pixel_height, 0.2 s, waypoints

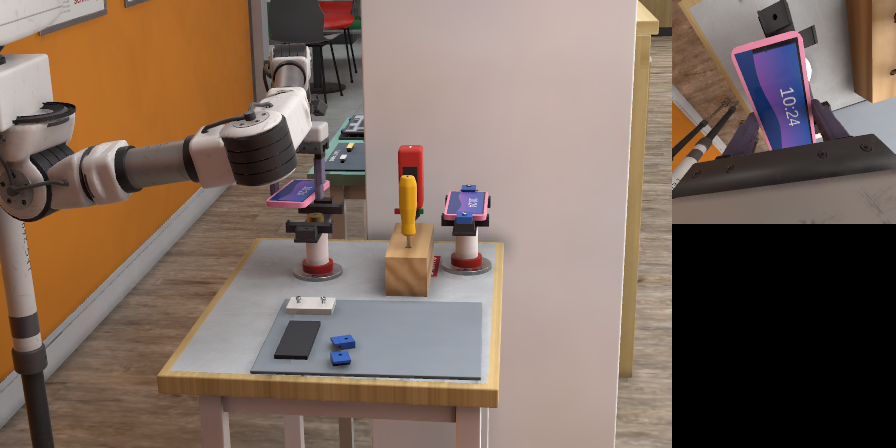R -86 506 1788, 0 100 -1, 96 0 -29, 72. Base. Camera 665, -1 30 95, 100 3 0

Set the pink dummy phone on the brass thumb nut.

R297199140501486500490 B500500500
